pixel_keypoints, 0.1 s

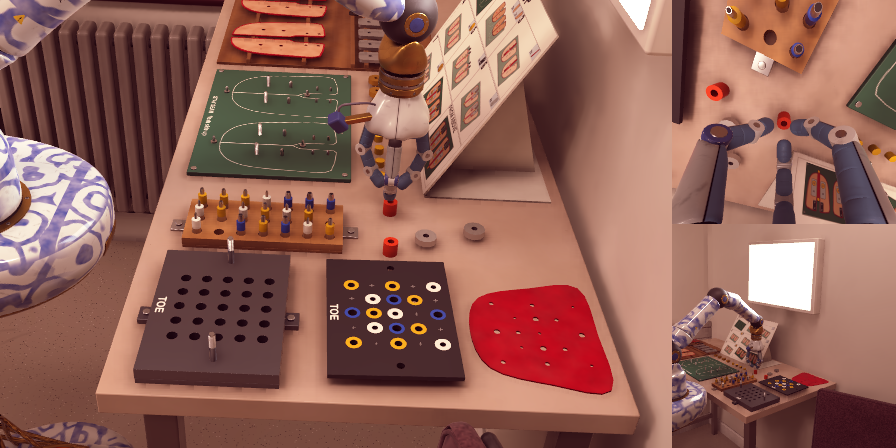R 77 -57 1205, -5 81 58, 10 -58 81, 21, tips 0 -22 145, 15 8 144, -15 9 144. Base. Camera 702, 4 -81 -58

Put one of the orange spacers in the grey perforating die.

R560349512552472510553445514t500498501i504502502m496502502 B500500500
